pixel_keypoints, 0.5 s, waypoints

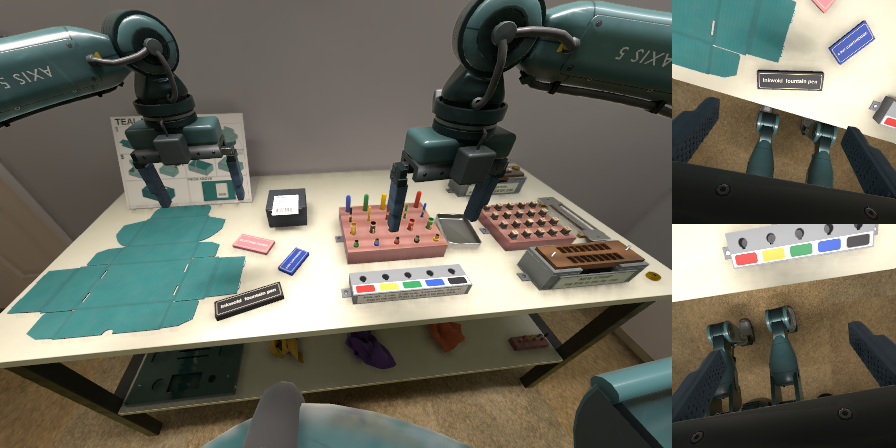R 140 -11 355, 0 77 64, 98 -12 14, 110. L -226 -49 423, 0 77 64, 98 -12 14, 110. Base. Camera 513, 0 -77 -64

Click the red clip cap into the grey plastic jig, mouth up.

R623361502 L339348502406450501326462501 B527445643
